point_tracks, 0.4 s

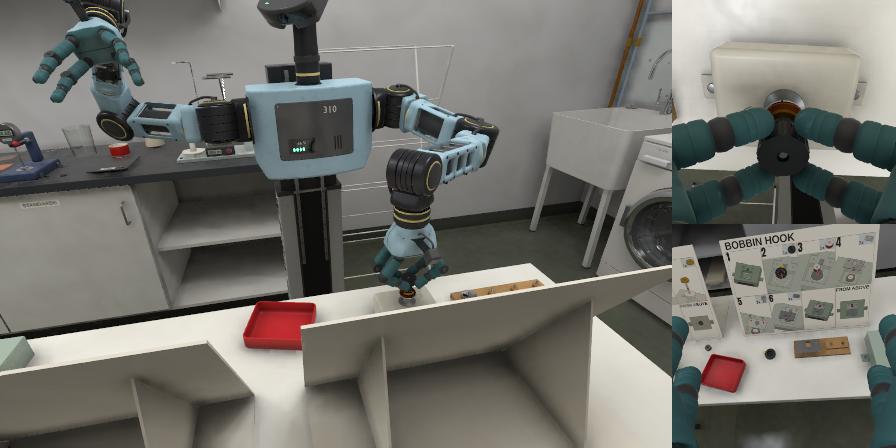R -397 -237 582, 24 83 -51, -97 24 -8, 112, tips 19 -66 131, 19 66 131, -19 66 131, -19 -66 131. L 132 114 661, 5 89 46, -97 14 -18, 10, tips 19 13 109, 19 -13 109, -19 -13 110, -19 13 109. Base. Camera 485, -4 -89 -46
0: (97.1, 35.2, 0.642)
1: (131.5, 68.6, 0.587)
2: (48.6, 85.3, 0.576)
3: (0.019, -0.066, 0.131)
4: (0.019, 0.066, 0.131)
5: (-0.019, 0.066, 0.131)
6: (-0.019, -0.066, 0.131)
10: (409.9, 227.6, 0.605)
11: (399.1, 286.4, 0.658)
12: (414.1, 283.5, 0.663)
13: (0.019, 0.013, 0.109)
14: (0.019, -0.013, 0.109)
15: (-0.019, -0.013, 0.110)
16: (-0.019, 0.013, 0.109)
base: (0.000, 0.000, 0.000)

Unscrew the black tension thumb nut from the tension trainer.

0: (97.3, 35.1, 0.642)
1: (131.7, 68.5, 0.587)
2: (48.7, 85.1, 0.577)
10: (410.5, 227.6, 0.605)
11: (400.2, 281.9, 0.670)
12: (414.0, 288.1, 0.652)
15: (-0.019, -0.012, 0.109)
